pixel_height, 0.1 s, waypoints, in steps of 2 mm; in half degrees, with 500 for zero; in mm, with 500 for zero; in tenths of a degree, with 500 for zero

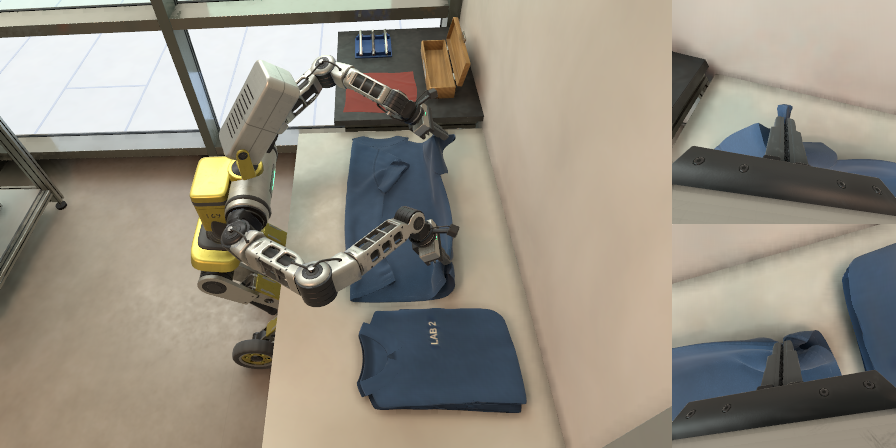R 240 1076 716, 53 85 -2, -3 0 -100, 2. L 289 997 1144, 76 64 -2, -3 0 -100, 3. Base. Camera 1959, -5 78 62, 100 6 0

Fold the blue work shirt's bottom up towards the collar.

R437257444500500494498 L427132486500500500497 B500500500
